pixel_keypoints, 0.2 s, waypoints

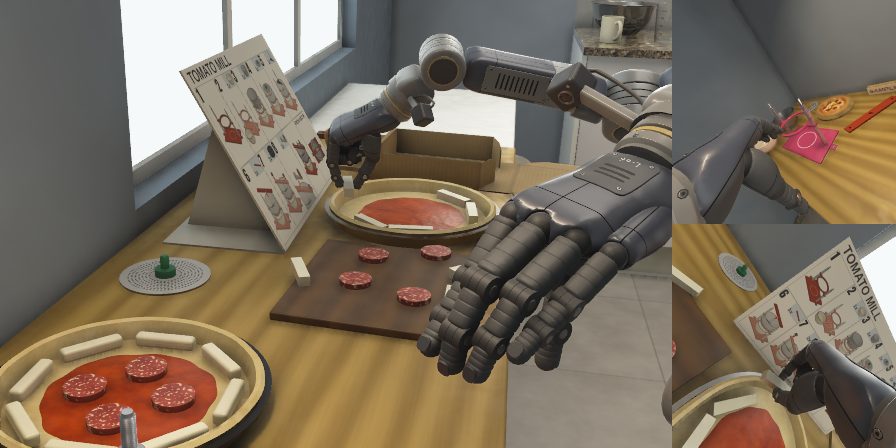R 20 -69 1285, -10 82 57, -99 -10 -3, 3, tips 15 34 124, 16 60 126, 7 44 71, -10 41 63, -21 40 56. L 98 74 487, -38 91 15, 68 17 71, 96, tips 15 12 123, 21 -106 124, 4 -106 125, -13 -107 122, -28 -104 102. Base. Camera 1322, 2 -94 -35

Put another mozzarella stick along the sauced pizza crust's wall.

R524335529521435528510432529t500504499i501496499m500500501r500500500l500500500 L748406500 B500500500
